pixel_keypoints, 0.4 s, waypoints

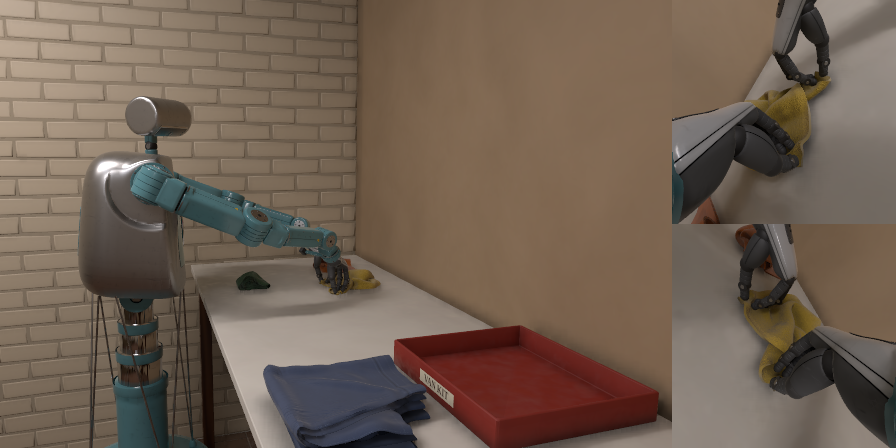R 5 227 1972, 0 99 14, 56 -12 82, 8, tips 15 36 124, 21 59 125, 4 59 125. L -40 208 2113, 0 99 14, -94 -5 32, 9, tips 15 -33 125, 21 -57 126, 4 -58 125. Base. Camera 520, 1 -99 -14

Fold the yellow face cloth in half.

R501547500499599502502597497t500506500i500492500m500494501 L488535500486583500490583501t500492500i500510499m500508500 B500499500
